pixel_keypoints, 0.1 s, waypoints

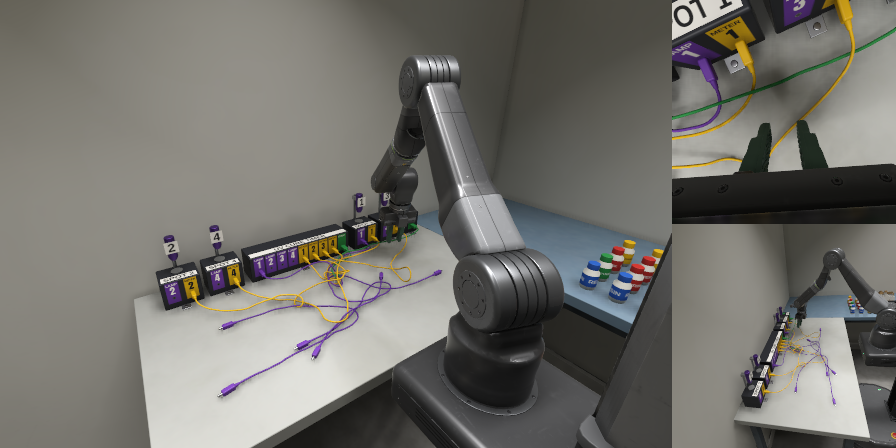R 199 49 1150, -4 82 58, 97 -11 22, 27. Base. Camera 585, -2 -91 -40

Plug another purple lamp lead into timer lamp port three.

R549501408539547420555547408 B500500501
